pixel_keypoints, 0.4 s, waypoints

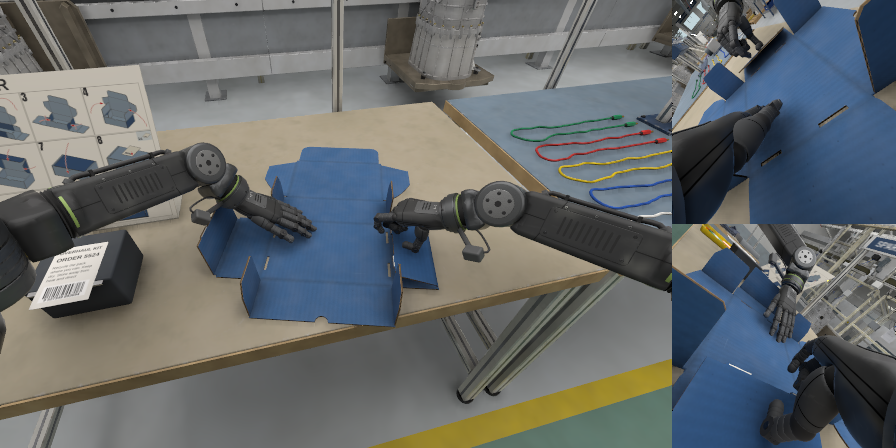R 108 32 602, -31 57 76, -86 -51 3, 24, tips 15 16 89, 13 68 91, 5 37 63, -9 34 56, -18 33 50. L -138 32 652, -4 70 72, -100 3 -8, 26, tips 46 -87 63, 23 -121 81, 4 -131 82, -14 -122 82, -34 -104 71. Base. Head 0 45. Camera 472, 0 -71 -70

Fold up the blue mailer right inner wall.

R585470515563538513541518513t499495500i500500500m500500500r500500500l501500500 L432466525424530516440531517t500500500i502504504m498530524r500502502l500500500 B500500500
